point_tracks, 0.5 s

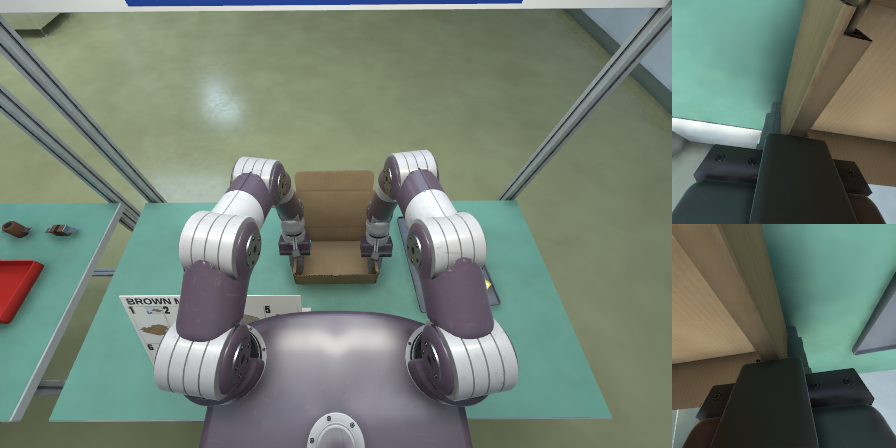R 126 150 915, 1 82 57, 100 -1 0, 13. L -128 145 919, 1 82 57, 100 -1 0, 13. Base. Head 0 58. Camera 888, 0 -53 -85
0: (375.7, 239.6, 0.846)
1: (367.8, 267.8, 0.915)
2: (377.8, 267.7, 0.915)
10: (293.4, 237.9, 0.851)
11: (301.7, 266.3, 0.919)
12: (291.8, 266.4, 0.919)
base: (0.000, 0.000, 0.000)
head: (0.001, 1.013)

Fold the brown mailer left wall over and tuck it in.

0: (374.0, 239.6, 0.847)
1: (366.9, 267.9, 0.915)
2: (375.7, 267.8, 0.915)
10: (292.3, 237.8, 0.854)
11: (300.0, 266.5, 0.920)
12: (291.5, 266.6, 0.920)
base: (0.000, -0.010, -0.001)
head: (0.001, 1.011)
